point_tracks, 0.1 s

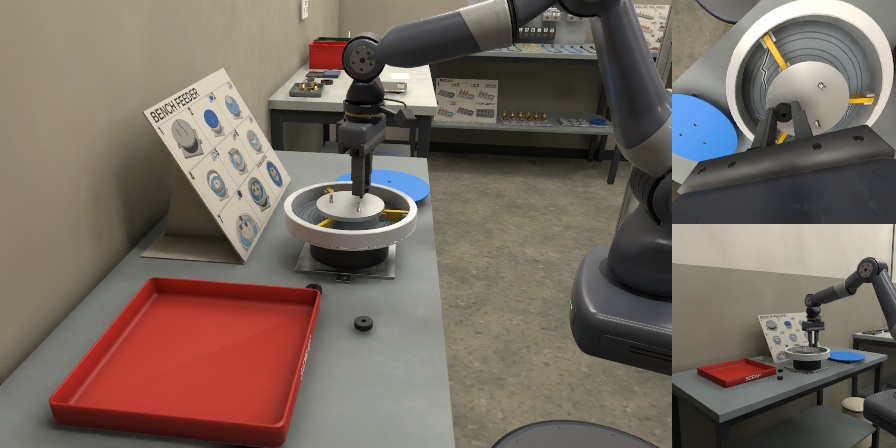R 45 -68 987, -1 91 42, -39 39 -84, 23. Camera 479, 1 -91 -42
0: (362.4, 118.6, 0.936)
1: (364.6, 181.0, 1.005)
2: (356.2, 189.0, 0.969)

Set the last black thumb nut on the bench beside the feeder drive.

0: (363.1, 115.1, 0.934)
1: (363.9, 180.1, 0.992)
2: (357.9, 183.4, 0.977)
